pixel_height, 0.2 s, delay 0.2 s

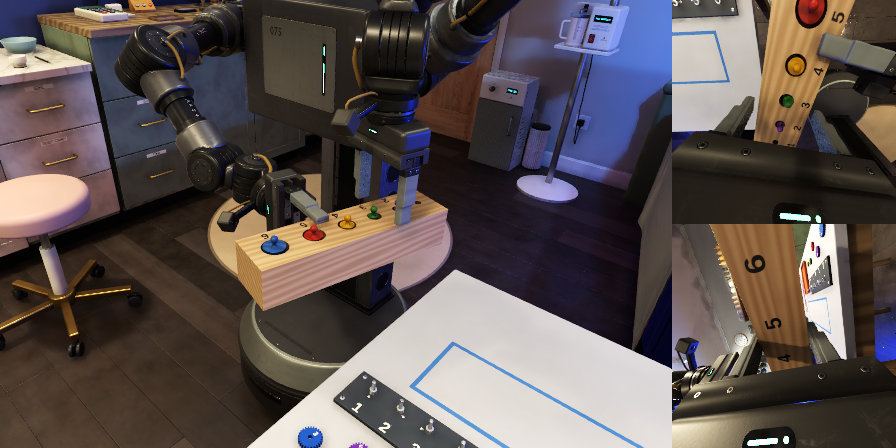R -13 363 575, 55 1 -83, -1 100 1, 60. L 74 312 595, 0 100 0, -55 0 83, 80. Camera 482, 2 51 86, 100 -3 0

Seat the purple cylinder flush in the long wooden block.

R317236121499500498490 L399189180501501499447
